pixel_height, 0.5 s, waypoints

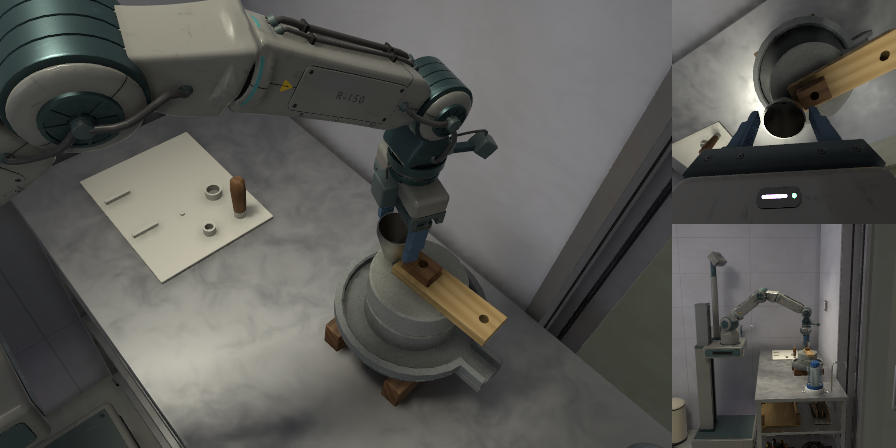R 122 603 496, -1 100 0, 35 1 -94, 70. Base. Camera 807, 5 77 64, 100 -6 0

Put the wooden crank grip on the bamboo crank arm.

R392209238500500499500 B500500500
